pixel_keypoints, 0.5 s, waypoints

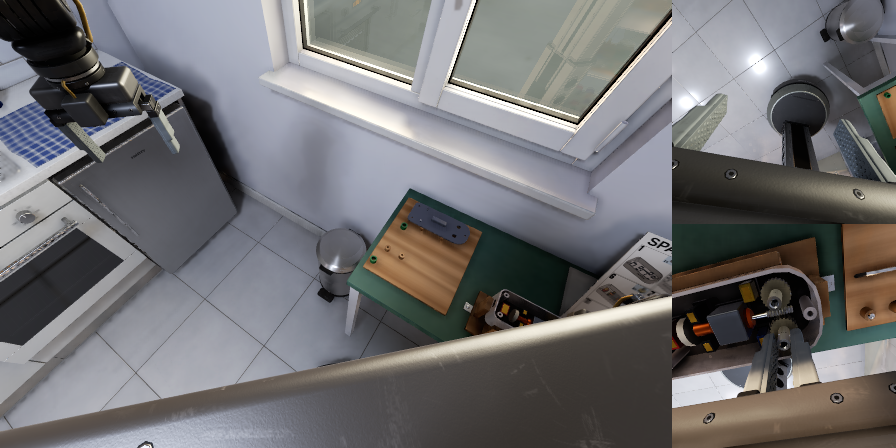R 525 273 625, 0 55 84, 83 46 -30, 14. L -334 -125 462, 0 55 84, 98 -15 10, 110. Base. Camera 799, 0 -55 -84

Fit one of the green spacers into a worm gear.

R754605488 L244281499339380499257394499 B500500500
